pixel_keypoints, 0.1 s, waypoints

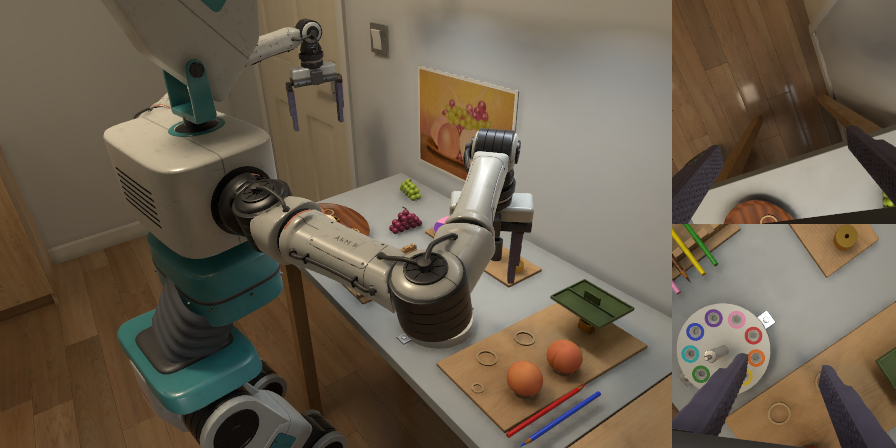R 273 89 941, 13 78 62, 96 5 -26, 74. L -52 -305 1545, 9 86 50, 94 -24 24, 128. Base. Camera 702, -9 -86 -50

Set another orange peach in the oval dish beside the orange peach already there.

R692525430659592447716606434 L477287499505340499458354500 B500500500
